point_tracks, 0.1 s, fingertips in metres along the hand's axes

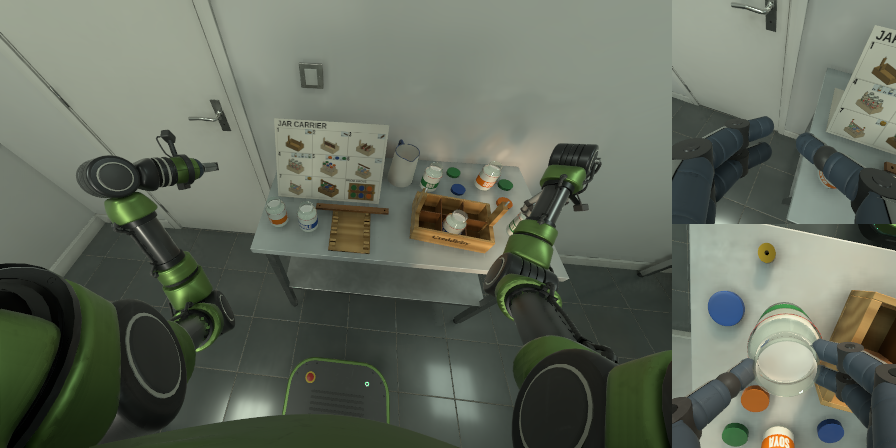R 641 -36 780, 1 58 81, -99 14 -9, 41, tips 0 -29 144, 12 30 146, -12 29 146. L -361 -150 657, -12 -26 96, 99 -13 9, 18, tips 0 18 145, 12 -17 147, -12 -17 147. Base. Head 6 55. Camera 788, 0 -56 -83
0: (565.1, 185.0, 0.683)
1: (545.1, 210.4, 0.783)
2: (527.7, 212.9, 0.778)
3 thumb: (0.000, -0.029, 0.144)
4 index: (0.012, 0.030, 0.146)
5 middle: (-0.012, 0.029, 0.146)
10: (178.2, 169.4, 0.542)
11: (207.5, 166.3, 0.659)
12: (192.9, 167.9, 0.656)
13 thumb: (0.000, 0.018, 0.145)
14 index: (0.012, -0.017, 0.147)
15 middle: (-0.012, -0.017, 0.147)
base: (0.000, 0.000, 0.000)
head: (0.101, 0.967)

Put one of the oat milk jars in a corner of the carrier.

0: (577.1, 167.4, 0.625)
1: (552.6, 198.6, 0.722)
2: (538.4, 200.7, 0.718)
3 thumb: (0.000, 0.003, 0.131)
4 index: (0.012, 0.001, 0.136)
5 middle: (-0.012, 0.002, 0.137)
10: (177.8, 169.5, 0.542)
11: (207.3, 166.4, 0.659)
12: (192.7, 168.0, 0.656)
